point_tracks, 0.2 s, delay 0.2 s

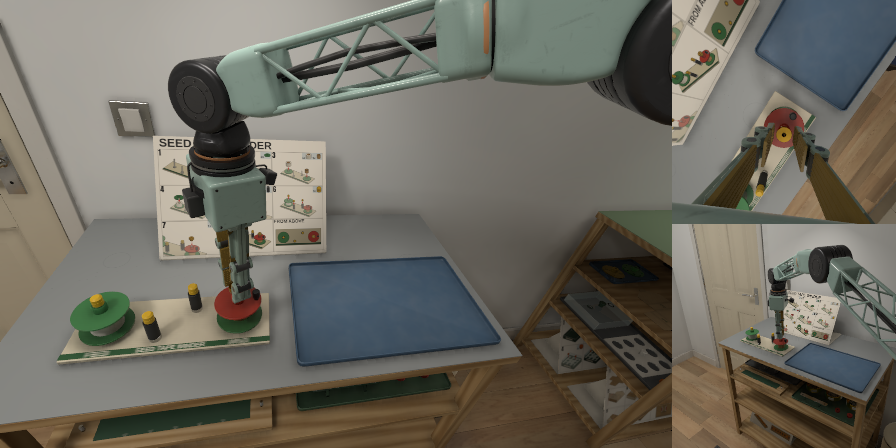R -189 109 596, -10 82 56, 58 50 -64, 37. Base. Camera 560, 10 -82 -56
0: (229.9, 229.2, 0.530)
1: (229.7, 271.6, 0.615)
2: (240.9, 290.3, 0.578)
base: (0.000, 0.000, 0.000)

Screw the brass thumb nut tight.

0: (230.4, 229.3, 0.530)
1: (222.1, 276.3, 0.602)
2: (248.8, 285.1, 0.591)
